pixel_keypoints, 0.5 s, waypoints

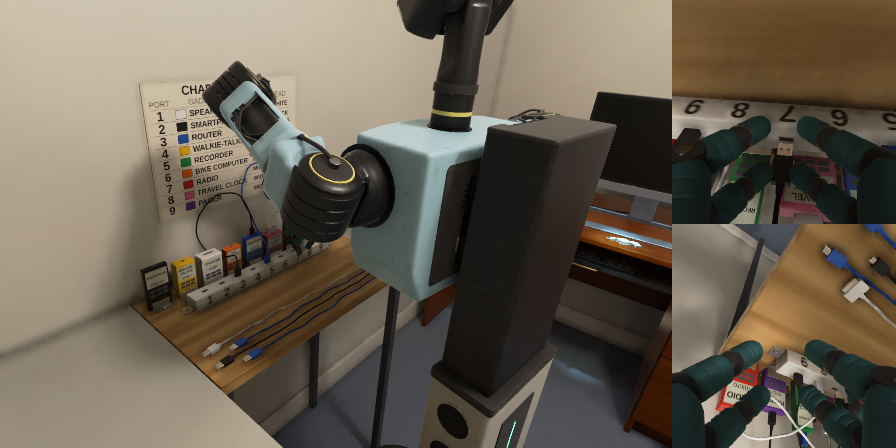R 107 -45 1162, -45 79 42, -11 42 -90, 27, tips 19 -22 131, 19 22 131, -19 18 131, -19 -18 131. L -97 51 1103, -27 67 69, -67 38 -63, 17, tips 18 16 131, 19 -17 131, -19 -15 130, -19 12 129. Base. Camera 579, 5 -91 -42

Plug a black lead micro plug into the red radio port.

R558421500537469503536481497i500500500r500500500 L471482506456535503468525507t500500500i500500500m500516493r500486494 B500500500
